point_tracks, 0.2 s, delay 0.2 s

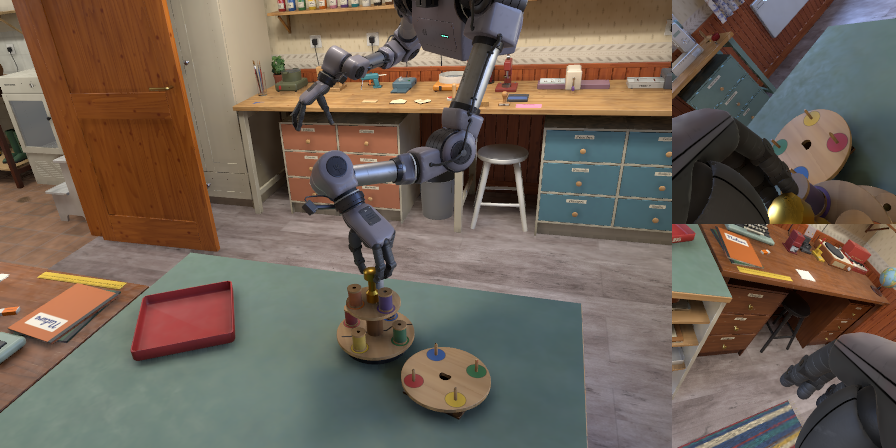R -73 -336 1764, 9 89 45, -95 21 -22, 96, tips 15 -12 123, 26 105 124, 5 106 125, -16 106 122, -40 102 103. L 72 99 1078, 9 89 45, -70 -27 67, 29, tips 14 -24 124, 22 -69 125, 5 -67 125, -12 -43 55, -28 -40 51. Base. Camera 763, -9 -89 -45
0: (309.5, 87.3, 1.710)
1: (329.9, 120.3, 1.777)
2: (296.7, 126.0, 1.750)
3: (0.015, -0.012, 0.123)
4: (0.026, 0.105, 0.124)
5: (0.005, 0.106, 0.125)
6: (-0.016, 0.106, 0.122)
7: (-0.040, 0.102, 0.103)
10: (366.4, 219.3, 1.024)
11: (361.4, 267.5, 1.094)
12: (379.0, 275.3, 1.062)
13: (0.014, -0.024, 0.124)
14: (0.022, -0.069, 0.125)
15: (0.005, -0.067, 0.125)
16: (-0.012, -0.043, 0.055)
17: (-0.028, -0.040, 0.051)
base: (0.000, 0.000, 0.000)

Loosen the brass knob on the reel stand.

0: (309.5, 87.3, 1.710)
1: (329.9, 120.3, 1.777)
2: (296.8, 126.0, 1.751)
10: (366.4, 219.7, 1.023)
11: (369.1, 264.5, 1.103)
12: (371.5, 279.2, 1.052)
13: (0.014, -0.021, 0.124)
14: (0.022, -0.072, 0.125)
15: (0.005, -0.072, 0.125)
16: (-0.012, -0.042, 0.057)
17: (-0.027, -0.039, 0.052)
